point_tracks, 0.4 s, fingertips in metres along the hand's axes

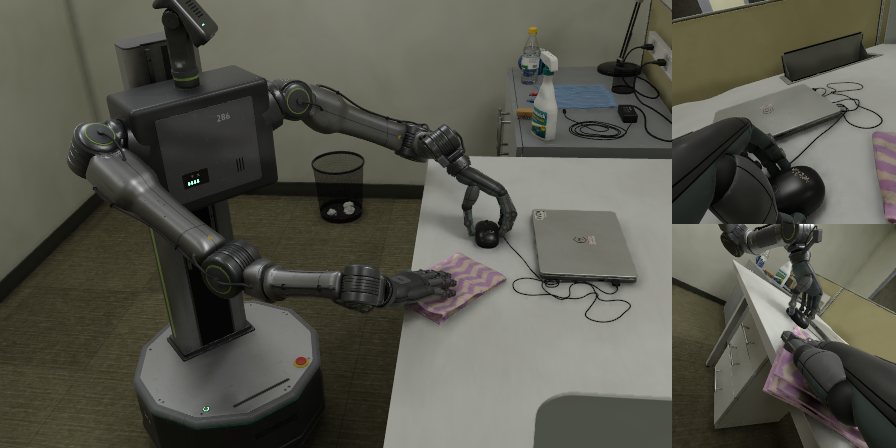R 166 205 1514, 25 73 64, 67 -61 44, 33, tips 66 123 89, 30 168 119, 4 181 122, -21 169 120, -44 138 111. L 377 15 1694, 3 99 12, -97 0 24, 53, tips 18 -19 148, 25 -89 149, 5 -91 149, -15 -89 145, -33 -88 130. Camera 1639, -6 -87 -49
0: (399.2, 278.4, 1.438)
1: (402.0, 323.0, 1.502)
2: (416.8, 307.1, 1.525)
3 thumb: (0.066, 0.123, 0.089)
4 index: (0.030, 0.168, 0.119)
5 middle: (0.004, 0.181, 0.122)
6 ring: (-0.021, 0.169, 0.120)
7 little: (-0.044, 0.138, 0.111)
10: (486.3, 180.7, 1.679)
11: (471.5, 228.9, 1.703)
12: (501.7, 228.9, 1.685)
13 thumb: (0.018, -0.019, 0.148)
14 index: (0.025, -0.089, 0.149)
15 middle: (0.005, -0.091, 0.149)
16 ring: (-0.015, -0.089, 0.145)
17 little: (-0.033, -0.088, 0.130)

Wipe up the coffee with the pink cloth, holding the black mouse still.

0: (416.5, 270.4, 1.469)
1: (417.2, 314.7, 1.533)
2: (430.0, 299.7, 1.558)
4 index: (0.031, 0.167, 0.120)
5 middle: (0.005, 0.179, 0.125)
6 ring: (-0.020, 0.166, 0.122)
10: (486.4, 181.2, 1.680)
11: (474.5, 229.3, 1.702)
12: (498.7, 229.4, 1.687)
13 thumb: (0.017, -0.030, 0.147)
14 index: (0.025, -0.084, 0.149)
15 middle: (0.005, -0.087, 0.148)
16 ring: (-0.015, -0.088, 0.145)
